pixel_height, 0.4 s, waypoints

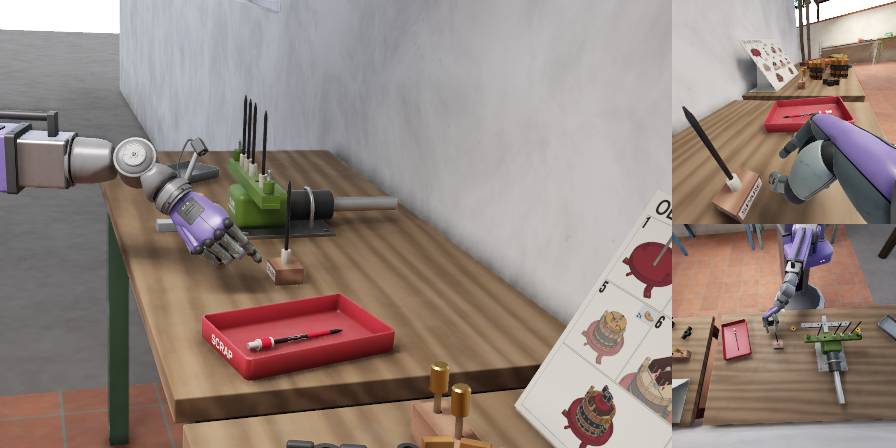R -102 474 1348, 69 68 26, 38 -3 -92, 8, tips 15 29 122, 15 66 123, 6 37 87, -9 31 78, -18 32 70. Base. Camera 536, 2 30 96, 100 -7 0

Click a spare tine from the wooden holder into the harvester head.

R253251051511503478501t500500500i500500500m500500499r500500500l500500500 B500500500
